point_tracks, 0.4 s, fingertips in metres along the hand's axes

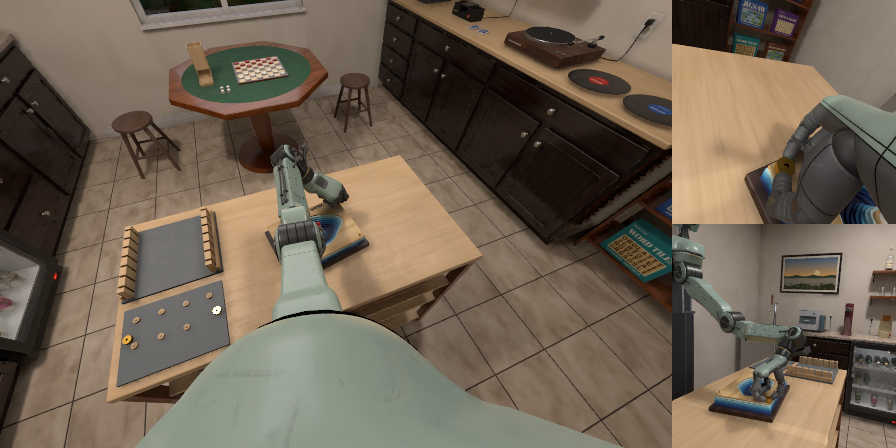R -11 -91 977, 12 42 90, 93 27 -25, 9, tips 22 36 128, 24 75 131, 8 53 76, -14 52 68. Base. Camera 796, 0 -59 -81
0: (327.6, 181.8, 0.869)
1: (328.8, 198.5, 0.981)
2: (335.7, 200.3, 0.973)
3 thumb: (0.022, 0.036, 0.128)
4 index: (0.024, 0.075, 0.131)
5 middle: (0.008, 0.053, 0.076)
6 ring: (-0.014, 0.052, 0.068)
base: (0.000, 0.000, 0.000)

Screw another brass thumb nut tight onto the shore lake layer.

0: (328.1, 181.7, 0.866)
1: (328.2, 198.2, 0.979)
2: (336.2, 199.8, 0.972)
3 thumb: (0.022, 0.033, 0.129)
4 index: (0.023, 0.078, 0.130)
5 middle: (0.008, 0.053, 0.077)
6 ring: (-0.014, 0.050, 0.068)
